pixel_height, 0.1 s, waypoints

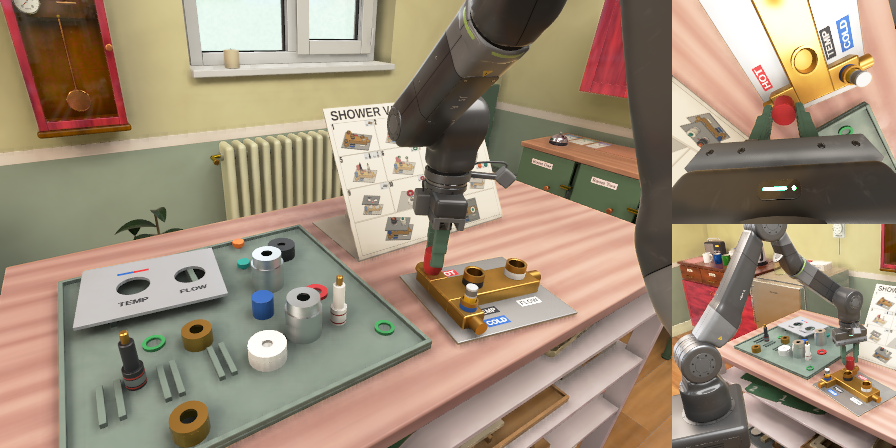R 178 350 594, 0 100 0, -3 0 -100, 32. Base. Camera 418, 1 45 89, 100 -3 0

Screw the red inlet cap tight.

R434255064500565500490 B500500501
